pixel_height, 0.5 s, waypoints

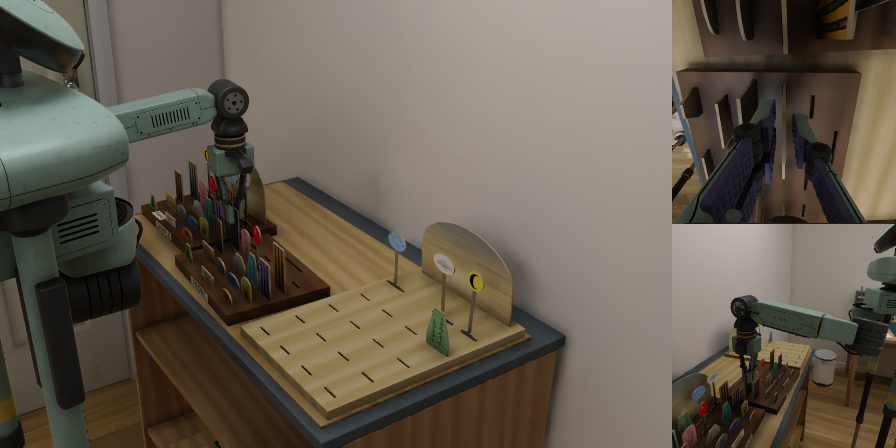R -211 666 1501, 0 100 0, 86 0 51, 14. Base. Camera 784, 0 42 91, 100 -1 0

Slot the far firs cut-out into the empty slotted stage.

R233205132500500500499
